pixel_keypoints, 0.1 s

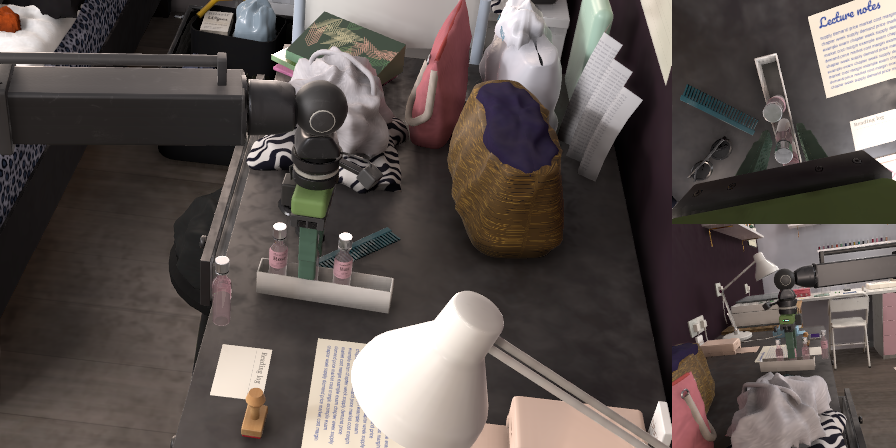R -37 51 1634, -6 80 60, -16 58 -80, 44. Camera 1082, 7 -80 -60

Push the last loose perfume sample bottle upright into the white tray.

R478447498477528498470567498
